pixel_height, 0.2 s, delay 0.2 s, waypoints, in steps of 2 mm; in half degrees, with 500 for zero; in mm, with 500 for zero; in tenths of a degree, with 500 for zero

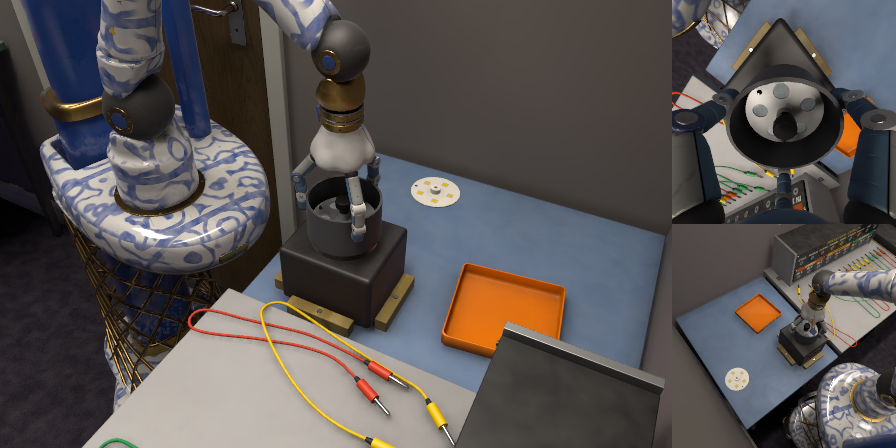R 3 577 708, 1 100 0, 98 -1 -22, 109, tips 0 -62 147, 55 32 147, -54 31 147. Base. Camera 1516, -1 65 76, 100 1 0

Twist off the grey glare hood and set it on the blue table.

R343192483500500500486t500530497i460477493m539477493 B500500500
